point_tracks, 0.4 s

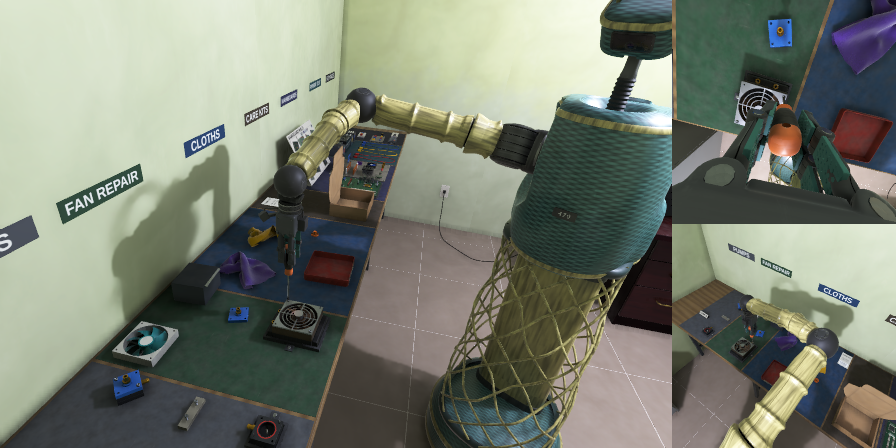R -137 89 1122, -7 87 48, 24 -45 86, 31. Base. Camera 858, 6 -87 -48
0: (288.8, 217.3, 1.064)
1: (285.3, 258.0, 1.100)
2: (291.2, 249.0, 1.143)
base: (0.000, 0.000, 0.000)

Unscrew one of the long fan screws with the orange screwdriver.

0: (288.5, 217.9, 1.067)
1: (288.5, 256.0, 1.115)
2: (288.0, 252.2, 1.132)
